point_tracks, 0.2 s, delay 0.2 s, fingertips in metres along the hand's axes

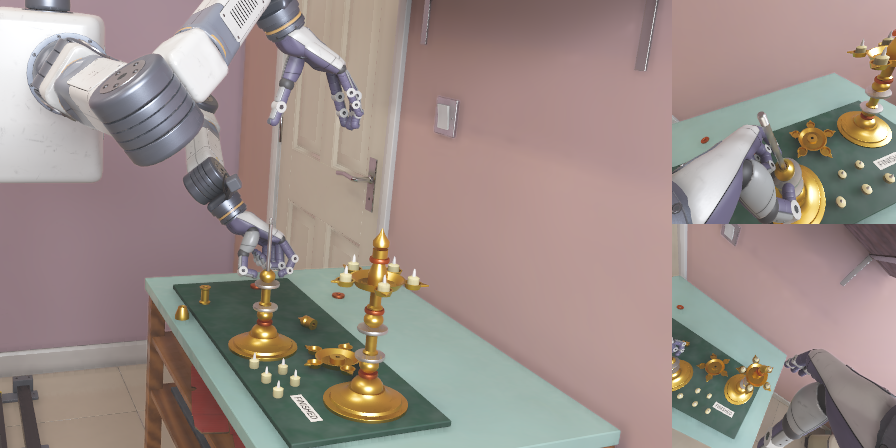R -37 -157 1225, -8 97 24, 91 -3 41, 96, tips 15 -12 123, 21 106 124, 4 106 125, -13 107 122, -28 104 102. L -130 107 1561, 7 98 -16, -90 0 -43, 25, tips 16 -19 106, 16 -75 107, 6 -43 74, -10 -41 65, -21 -39 59. Base. Camera 1440, 8 -97 -24
0: (316.6, 35.9, 1.196)
1: (273.9, 116.8, 1.201)
2: (345.5, 119.0, 1.249)
3 thumb: (0.015, -0.012, 0.123)
4 index: (0.021, 0.106, 0.124)
5 middle: (0.004, 0.106, 0.125)
6 ring: (-0.013, 0.107, 0.122)
7 little: (-0.028, 0.104, 0.102)
10: (263.1, 217.2, 1.580)
11: (255.7, 279.4, 1.551)
12: (277.9, 278.7, 1.570)
13 thumb: (0.016, -0.019, 0.106)
14 index: (0.016, -0.075, 0.107)
15 middle: (0.006, -0.043, 0.074)
16 ring: (-0.010, -0.041, 0.065)
17 little: (-0.021, -0.039, 0.059)
base: (0.000, 0.000, 0.000)

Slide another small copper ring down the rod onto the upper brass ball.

0: (316.6, 35.9, 1.196)
1: (273.9, 116.8, 1.201)
2: (345.5, 118.9, 1.249)
10: (257.9, 207.7, 1.624)
11: (250.9, 268.0, 1.595)
12: (272.2, 267.5, 1.615)
13 thumb: (0.016, -0.020, 0.106)
14 index: (0.016, -0.073, 0.107)
15 middle: (0.006, -0.043, 0.073)
16 ring: (-0.010, -0.041, 0.066)
